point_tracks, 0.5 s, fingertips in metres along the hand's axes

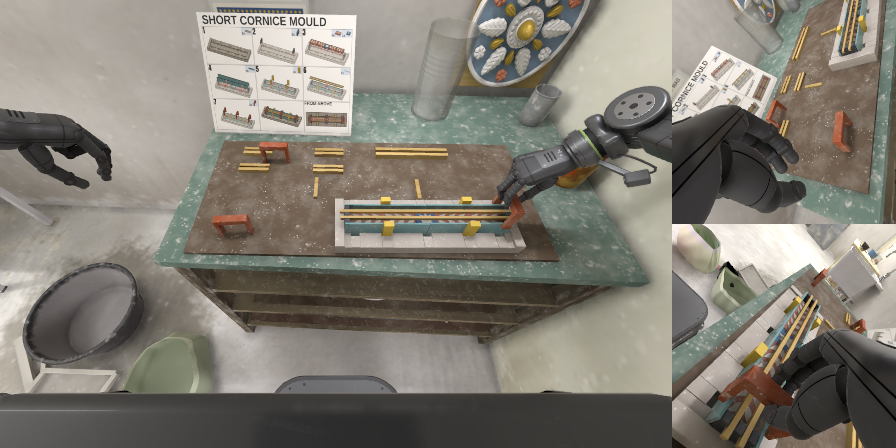R 353 -49 555, -1 54 84, -100 2 -3, 12, tips 12 26 104, 20 52 105, 5 51 105, -9 36 47, -18 35 43. L -358 -70 410, 0 56 83, -71 58 -39, 15, tips 12 -25 105, 20 -53 106, 5 -53 105, -9 -34 55, -18 -33 50. Base. Head 0 56. Camera 1293, 0 -56 -83
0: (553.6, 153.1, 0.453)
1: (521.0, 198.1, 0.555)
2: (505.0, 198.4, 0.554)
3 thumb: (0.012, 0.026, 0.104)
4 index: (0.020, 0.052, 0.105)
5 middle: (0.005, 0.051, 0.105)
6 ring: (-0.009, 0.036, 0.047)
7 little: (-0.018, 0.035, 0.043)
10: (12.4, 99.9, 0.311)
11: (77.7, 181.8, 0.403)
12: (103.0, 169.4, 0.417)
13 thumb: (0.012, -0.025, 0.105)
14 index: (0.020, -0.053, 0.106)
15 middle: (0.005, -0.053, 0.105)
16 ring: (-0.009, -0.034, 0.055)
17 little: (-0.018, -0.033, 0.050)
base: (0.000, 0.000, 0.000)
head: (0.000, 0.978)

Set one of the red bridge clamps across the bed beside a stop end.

0: (544.8, 163.7, 0.473)
1: (511.9, 205.4, 0.574)
2: (502.3, 205.6, 0.574)
3 thumb: (0.013, 0.043, 0.098)
4 index: (0.018, 0.043, 0.102)
5 middle: (0.005, 0.041, 0.100)
10: (12.2, 99.9, 0.310)
11: (77.7, 181.9, 0.403)
12: (103.0, 169.5, 0.417)
